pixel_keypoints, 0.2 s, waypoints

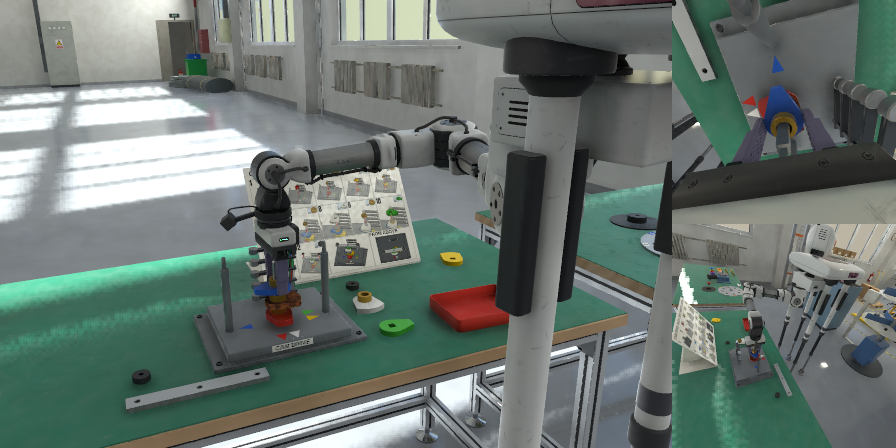R -115 115 1130, 2 96 30, -41 -26 87, 51. Base. Camera 1383, -2 -95 -30

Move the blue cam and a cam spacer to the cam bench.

R436469489445565495435551483 B500500500
